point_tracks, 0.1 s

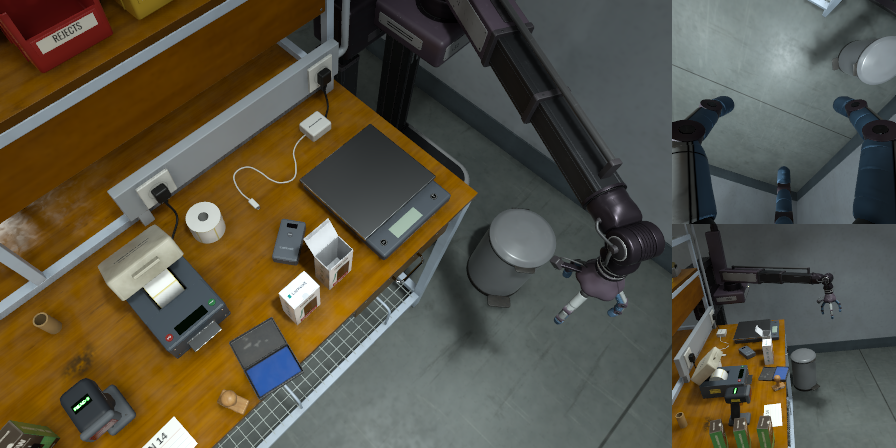R 540 170 1082, 2 55 83, 80 -52 32, 122, tips 0 -69 147, 60 34 147, -60 34 147. Camera 1090, 1 -46 -89
0: (602.4, 274.9, 0.982)
1: (558.0, 318.4, 1.060)
2: (598.9, 282.1, 1.105)
3: (0.000, -0.069, 0.147)
4: (0.060, 0.034, 0.147)
5: (-0.060, 0.034, 0.147)

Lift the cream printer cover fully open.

0: (582.0, 269.4, 0.984)
1: (541.9, 314.1, 1.056)
2: (585.1, 289.7, 1.091)
3: (0.000, -0.064, 0.147)
4: (0.050, 0.029, 0.147)
5: (-0.050, 0.029, 0.147)
